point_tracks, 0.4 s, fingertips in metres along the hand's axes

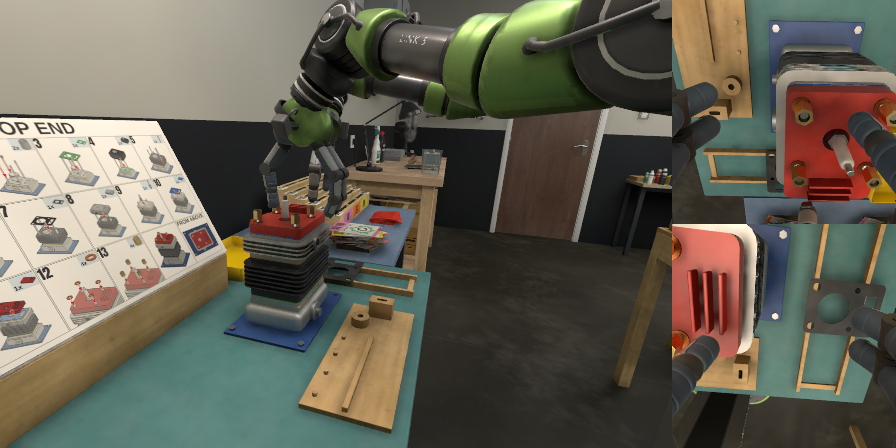R -37 -72 703, -12 94 31, 10 -29 95, 85, tips 0 -52 146, 12 50 147, -12 50 147. L -52 -34 546, -3 96 27, -93 -13 35, 83, tips 0 51 146, 12 -50 147, -12 -49 146. Base. Camera 354, 4 -96 -27
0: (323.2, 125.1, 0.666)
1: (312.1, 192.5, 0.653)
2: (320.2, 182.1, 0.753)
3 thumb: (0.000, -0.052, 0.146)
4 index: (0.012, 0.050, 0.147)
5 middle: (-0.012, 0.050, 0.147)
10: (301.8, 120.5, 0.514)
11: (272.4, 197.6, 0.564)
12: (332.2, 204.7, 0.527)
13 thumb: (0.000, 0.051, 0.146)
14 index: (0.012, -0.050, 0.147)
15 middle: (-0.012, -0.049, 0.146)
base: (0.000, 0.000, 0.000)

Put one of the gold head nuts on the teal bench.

0: (323.0, 123.3, 0.669)
1: (313.2, 188.6, 0.672)
2: (321.7, 182.1, 0.739)
3 thumb: (0.000, -0.034, 0.146)
4 index: (0.012, 0.031, 0.147)
5 middle: (-0.012, 0.031, 0.147)
10: (294.7, 106.9, 0.515)
11: (276.1, 187.0, 0.556)
12: (316.5, 189.7, 0.535)
13 thumb: (0.000, 0.033, 0.146)
14 index: (0.012, -0.031, 0.147)
15 middle: (-0.012, -0.031, 0.147)
